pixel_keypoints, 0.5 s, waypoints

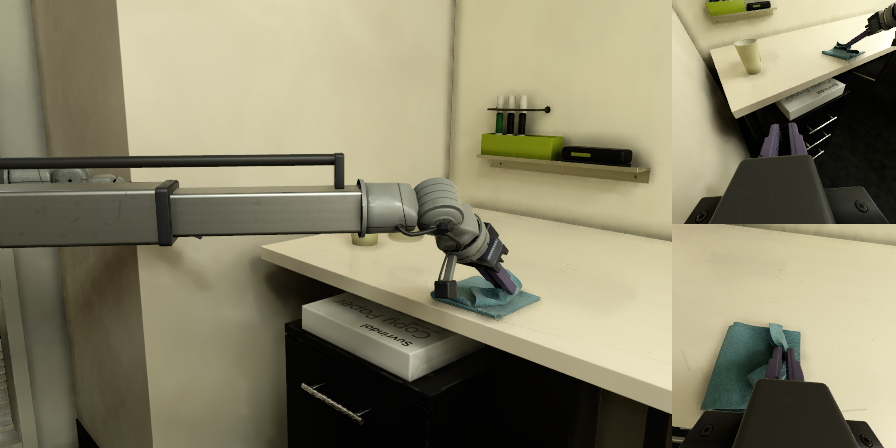R 269 98 913, 57 51 65, 68 16 -72, 6. L -267 14 1107, 87 41 29, 21 21 -95, 13. Camera 1068, 0 -98 -22

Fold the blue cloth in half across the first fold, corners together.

R637537500657587502677594496 L302471500
